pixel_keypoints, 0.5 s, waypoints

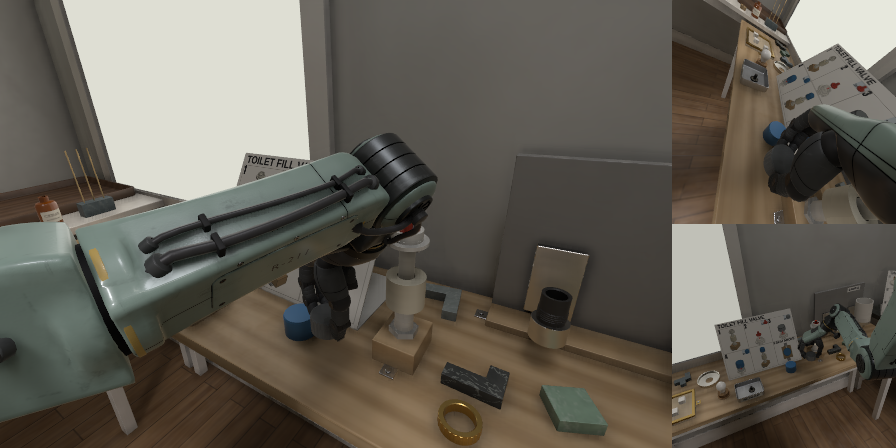R -11 136 497, 4 92 38, -42 -33 85, 43, tips 19 25 148, 31 88 150, 8 87 150, -14 49 72. Base. Camera 416, -4 -92 -38

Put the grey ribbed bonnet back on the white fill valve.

R507388470521520491498506455t501512498i499492499m500494498r500502495 B500500500
